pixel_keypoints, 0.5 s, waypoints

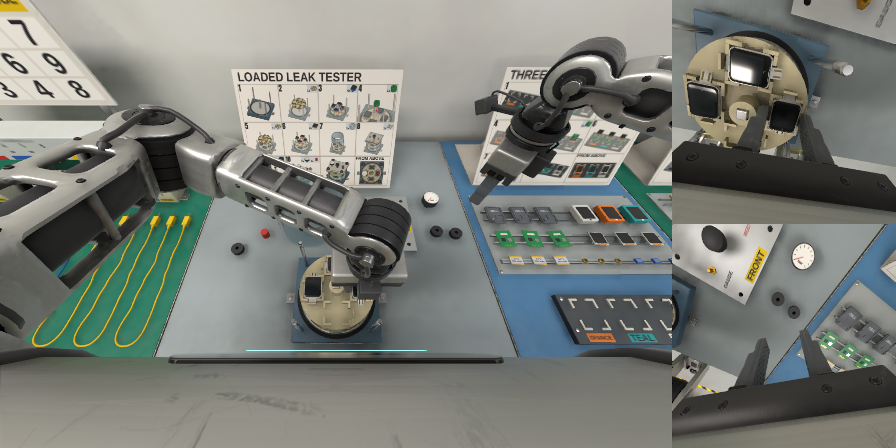R 290 -65 442, 0 53 85, 71 -60 38, 40. L 48 120 433, 0 53 85, 100 0 0, 40. Base. Head 0 58. Camera 527, 0 -53 -85

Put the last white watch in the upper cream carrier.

R689372500 L548479095551552206513552206
